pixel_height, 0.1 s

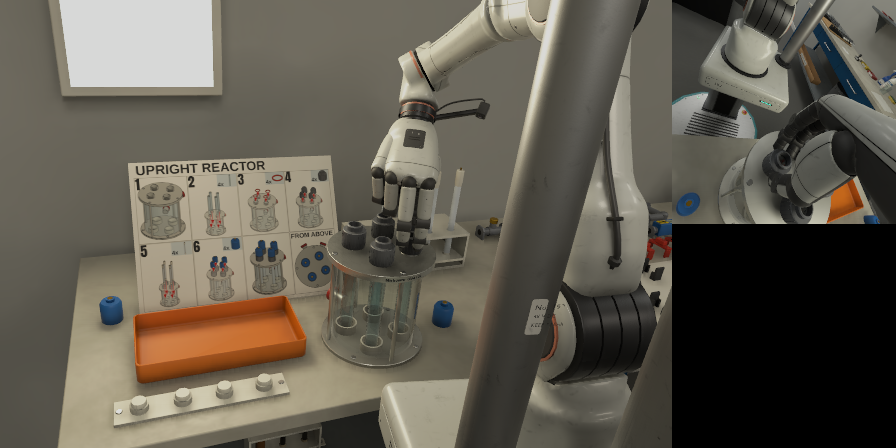R 163 415 873, 0 100 0, -21 0 -98, 32, tips 20 39 176, 34 93 178, 8 92 177, -14 61 80, -31 59 72. Base. Camera 642, 3 42 91, 100 -7 0

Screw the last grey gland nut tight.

R412232227501502499487t500499500i500501500m500501500r500500500l501500500 B500500500
